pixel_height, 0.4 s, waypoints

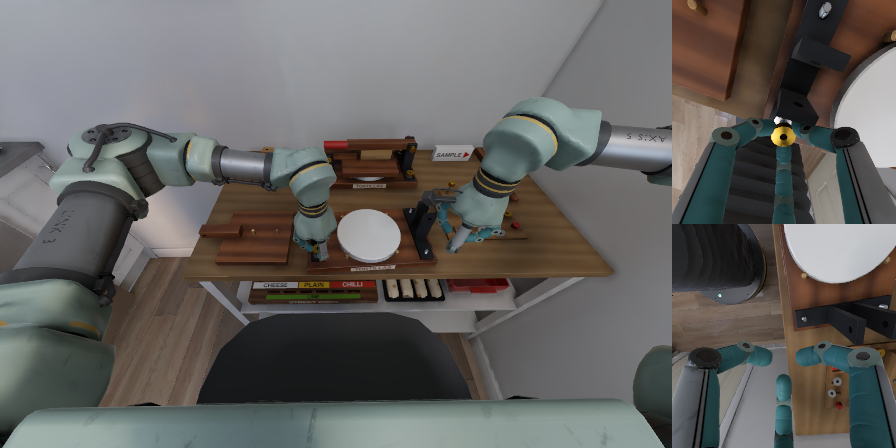R 256 395 284, 0 100 0, 58 0 82, 29, tips 0 -22 132, 20 11 132, -19 11 132. L -46 481 318, 0 100 0, 61 0 79, 21, tips 0 18 146, 17 -9 146, -16 -9 146. Base. Camera 553, 0 77 64, 100 0 0

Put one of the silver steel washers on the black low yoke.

R452238158500500500501t500500500i500500500m500500500 L316247073500500500485t501489495i484509492m515508492 B500500500
